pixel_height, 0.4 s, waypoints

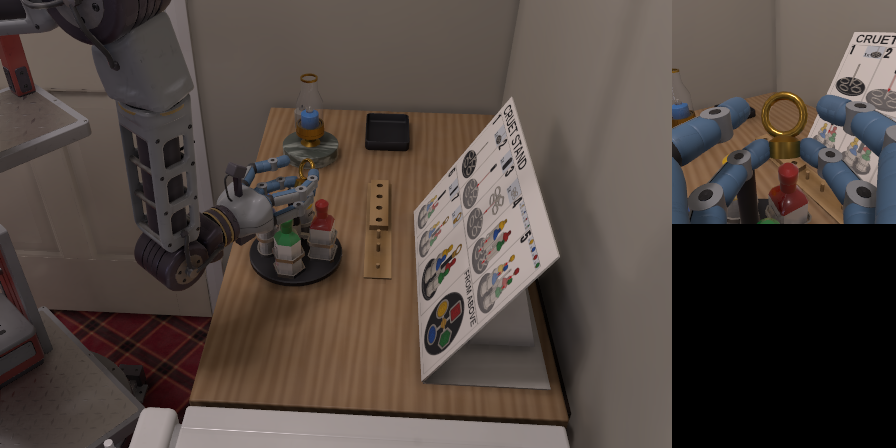R -60 622 894, 66 0 75, 75 -3 -66, 45, tips 18 -31 147, 18 30 146, -18 18 151, -18 -17 150. Base. Camera 827, 0 62 78, 100 0 0

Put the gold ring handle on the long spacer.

R288169200531474481499t500501500i500500500m500482494r500518494
